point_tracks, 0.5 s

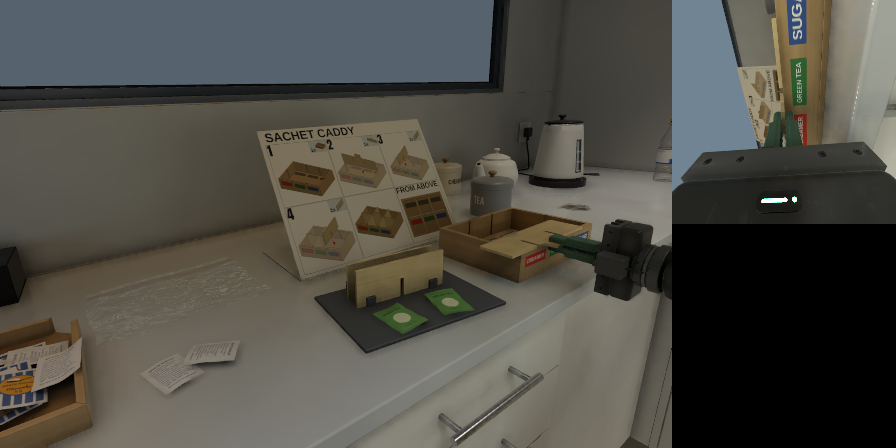R 383 33 662, -56 -22 80, 4 96 29, 4. Base. Camera 1203, -5 -96 -29
0: (640.2, 263.3, 0.566)
1: (557.9, 235.8, 0.658)
2: (556.2, 248.9, 0.665)
base: (0.000, 0.000, 0.000)

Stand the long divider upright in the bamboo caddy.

0: (644.2, 240.9, 0.557)
1: (559.5, 219.2, 0.651)
2: (558.3, 230.5, 0.657)
